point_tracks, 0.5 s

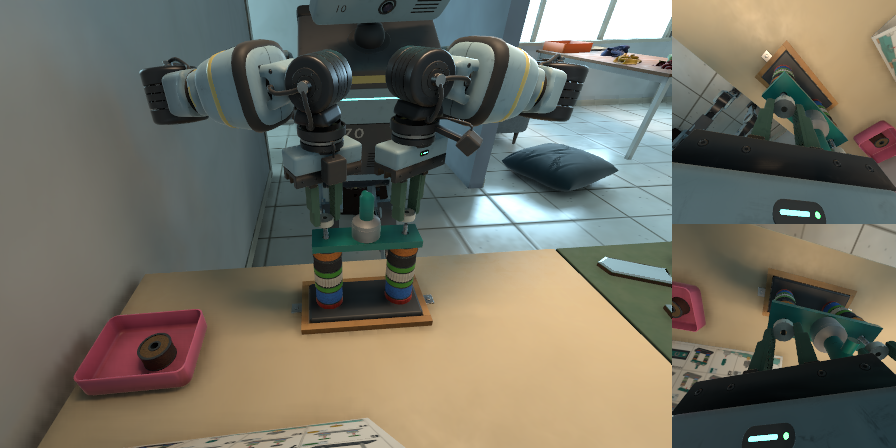R -18 -15 540, 2 83 56, 87 -29 40, 27. L 119 -25 546, 3 84 54, -81 34 -48, 27. Base. Camera 511, -2 -83 -56
0: (321.2, 144.8, 0.472)
1: (311.7, 217.8, 0.530)
2: (336.2, 210.0, 0.549)
10: (411.8, 139.0, 0.481)
11: (395.1, 212.9, 0.535)
12: (414.4, 204.1, 0.557)
base: (0.000, 0.000, 0.000)

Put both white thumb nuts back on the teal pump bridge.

0: (321.3, 151.6, 0.478)
1: (314.3, 222.4, 0.537)
2: (334.0, 216.0, 0.552)
10: (410.0, 144.7, 0.487)
11: (395.6, 216.3, 0.543)
12: (411.2, 209.0, 0.561)
